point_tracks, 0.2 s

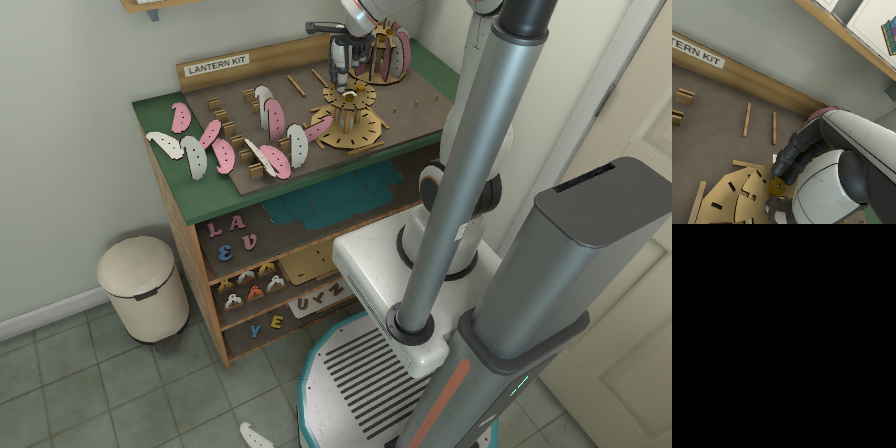R 10 -379 1242, -6 66 75, -10 -75 66, 26, tips 22 42 177, 34 90 178, 9 90 178, -14 57 94, -30 55 84. Base. Camera 1699, 7 -65 -75
0: (342.2, 37.2, 1.152)
1: (339.9, 85.4, 1.227)
2: (338.0, 75.8, 1.257)
3: (0.022, 0.042, 0.177)
4: (0.034, 0.090, 0.178)
5: (0.009, 0.090, 0.178)
6: (-0.014, 0.057, 0.094)
7: (-0.030, 0.055, 0.084)
base: (0.000, 0.000, 0.000)

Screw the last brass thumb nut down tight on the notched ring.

0: (342.8, 36.7, 1.152)
1: (340.4, 84.6, 1.227)
2: (337.5, 74.8, 1.257)
3: (0.022, 0.043, 0.177)
4: (0.034, 0.091, 0.178)
5: (0.009, 0.091, 0.178)
7: (-0.030, 0.055, 0.083)
